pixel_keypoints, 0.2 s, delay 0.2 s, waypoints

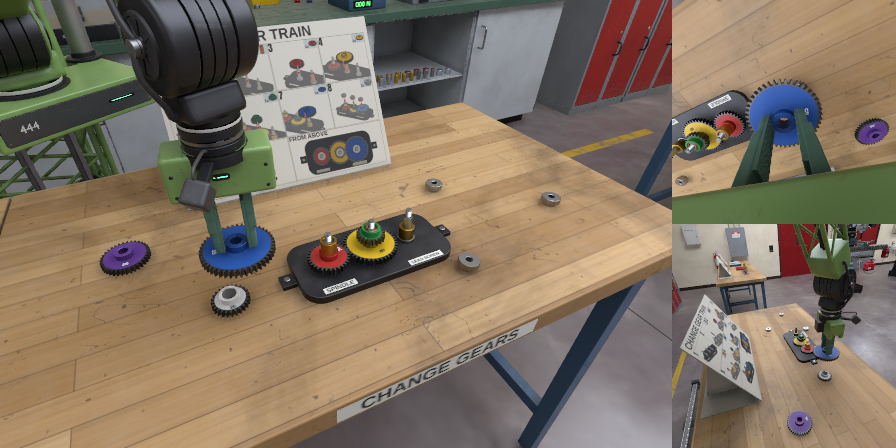R -123 27 498, 2 79 61, -96 18 -21, 27. Base. Camera 1279, -2 -79 -61

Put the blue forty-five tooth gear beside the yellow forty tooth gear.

R382403498409529493393534504 B530551585
